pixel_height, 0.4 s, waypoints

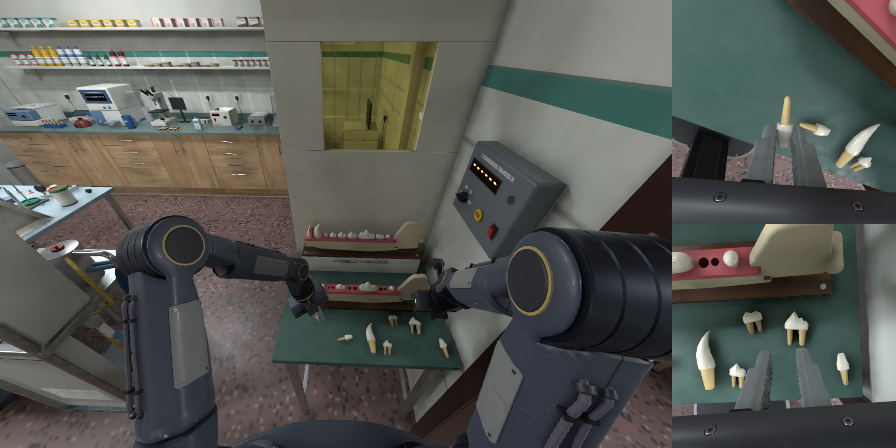R 263 615 369, 0 94 34, 100 0 0, 21. L -60 689 380, 26 96 -8, 87 -20 45, 13. Base. Camera 789, 0 62 78, 100 0 0

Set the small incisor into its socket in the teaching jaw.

R423308173 L311302117473470468497
